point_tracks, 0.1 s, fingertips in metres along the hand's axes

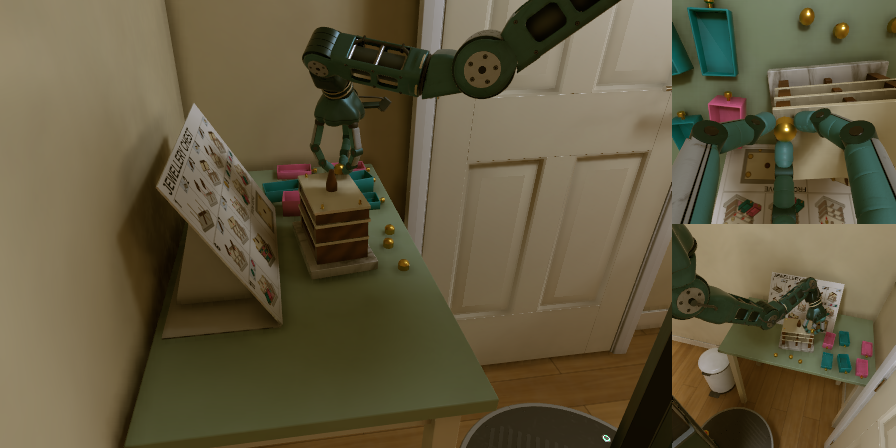R 8 -123 984, 1 87 49, -34 46 -82, 22, tips 0 -18 153, 17 10 152, -18 10 152. Base. Camera 1331, -1 -87 -49
0: (338.6, 105.7, 0.925)
1: (342.3, 159.9, 1.001)
2: (335.5, 167.2, 0.966)
3 thumb: (0.000, -0.018, 0.153)
4 index: (0.017, 0.010, 0.152)
5 middle: (-0.018, 0.010, 0.152)
base: (0.000, 0.000, 0.000)

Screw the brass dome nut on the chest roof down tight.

0: (337.9, 105.7, 0.925)
1: (336.9, 159.4, 1.004)
2: (340.2, 167.8, 0.964)
3 thumb: (0.000, -0.020, 0.153)
4 index: (0.019, 0.011, 0.152)
5 middle: (-0.020, 0.011, 0.152)
